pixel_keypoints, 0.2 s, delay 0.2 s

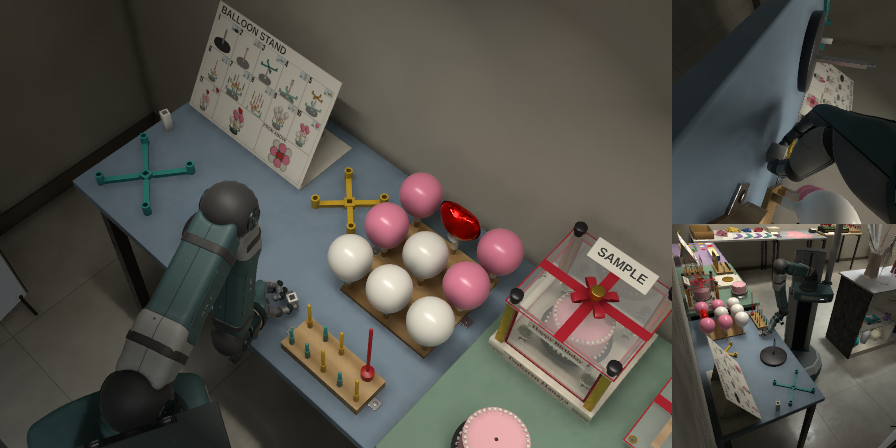R -103 169 1815, 75 10 65, -37 -76 53, 9, tips 15 29 125, 15 63 126, 6 44 71. Base. Camera 1597, 1 -58 -82

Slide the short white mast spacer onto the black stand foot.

R416587496453615502451603500t500504500i500497500m500500500 B500500500
